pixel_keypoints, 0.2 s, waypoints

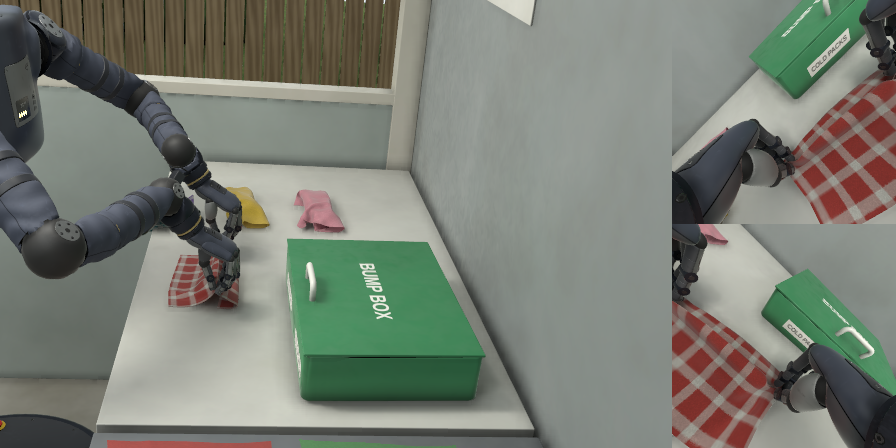R -239 120 1662, -9 91 40, 97 -1 23, 0, tips 14 38 125, 21 52 126, 5 52 125, -13 47 122, -28 49 109. L -257 34 1858, -8 92 39, -100 -10 1, 0, tips 15 -39 125, 22 -52 126, 3 -51 125, -12 -47 122, -28 -49 110. Base. Camera 832, 8 -92 -39

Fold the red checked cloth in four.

R387492496380574496389574496t503523491i499487495m500494497r500500500l500500500 L391434497t501478491i498512495m501505497r500500500 B500500500
